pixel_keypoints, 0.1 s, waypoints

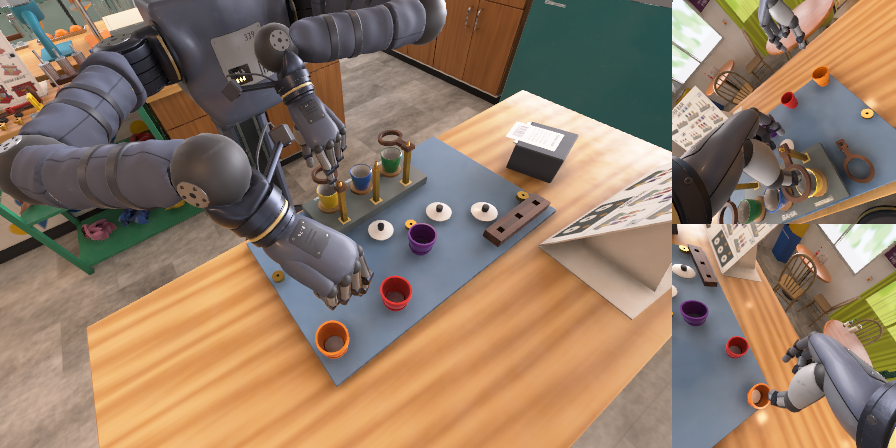R 1 81 429, 10 62 78, 93 22 -29, 32, tips 15 14 124, 15 79 125, 6 44 74, -10 40 66, -21 39 60. L -31 -103 603, 11 62 78, -58 -60 56, 41, tips 15 -8 124, 15 -85 126, 7 -44 74, -10 -41 66, -21 -39 59. Base. Camera 589, -10 -62 -78

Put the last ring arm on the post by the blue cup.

R487524509480589507517606504t500499500i500500500m500500499r500500499l501500500 L449407553455464541469485550t500499500i500500500m500500499r500500499l500500500 B500500500
